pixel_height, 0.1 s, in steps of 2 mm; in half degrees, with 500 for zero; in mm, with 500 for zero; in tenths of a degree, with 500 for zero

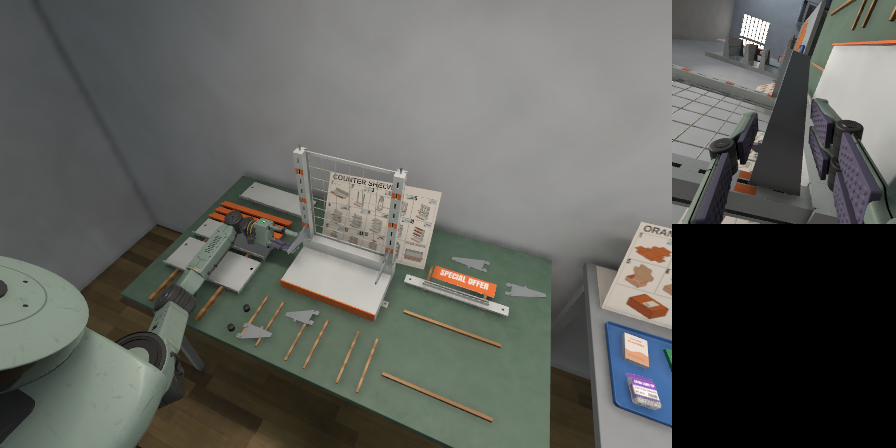R -179 906 830, 91 0 -41, -12 95 -28, 46. Base. Camera 1796, -2 70 71, 100 2 0

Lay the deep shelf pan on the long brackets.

R288240445
